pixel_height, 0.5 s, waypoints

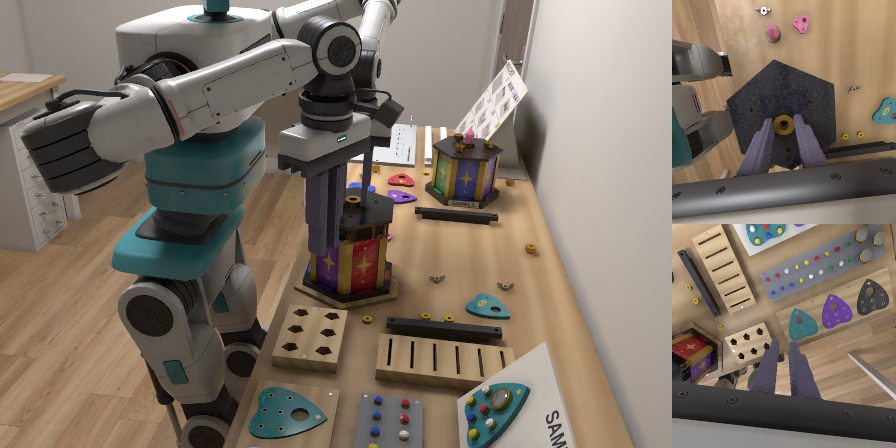R -3 396 713, 0 100 0, -62 0 -79, 16. L 52 502 1087, 0 100 0, 99 0 -13, 31. Base. Camera 683, 2 46 89, 100 -4 0

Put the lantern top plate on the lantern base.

R322240287 L352201180500501500489 B500500500
